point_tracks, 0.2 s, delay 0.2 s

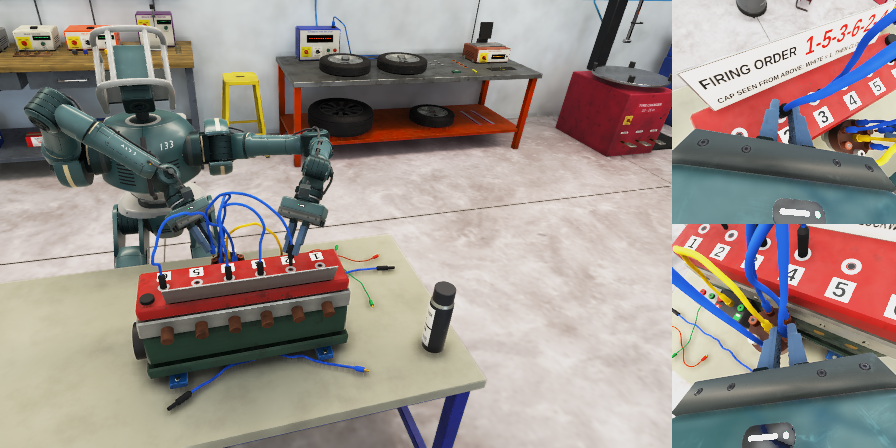R -327 57 1206, 54 84 3, -60 41 -68, 11. L -108 61 1124, -29 95 -14, -93 -24 29, 14. Base. Camera 954, 5 -84 -54
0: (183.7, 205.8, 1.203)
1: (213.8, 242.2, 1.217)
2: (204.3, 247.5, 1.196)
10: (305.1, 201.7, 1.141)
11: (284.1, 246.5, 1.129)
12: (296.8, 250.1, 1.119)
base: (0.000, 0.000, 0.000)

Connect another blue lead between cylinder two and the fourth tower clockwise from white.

0: (184.6, 208.4, 1.208)
1: (212.8, 245.4, 1.218)
2: (206.8, 248.8, 1.205)
10: (304.5, 205.9, 1.145)
11: (286.5, 251.6, 1.133)
12: (294.0, 253.7, 1.127)
